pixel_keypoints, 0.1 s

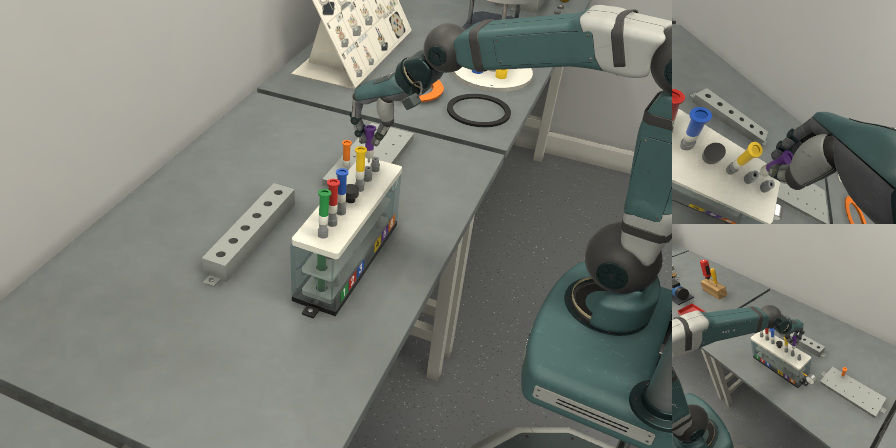R 62 -158 1344, -6 76 64, -82 -41 40, 6, tips 16 35 124, 24 56 125, 7 58 126. Base. Camera 938, 2 -79 -62

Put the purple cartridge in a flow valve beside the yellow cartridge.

R538284500537375501527369499t501518493i498492497m499489495 B500500500
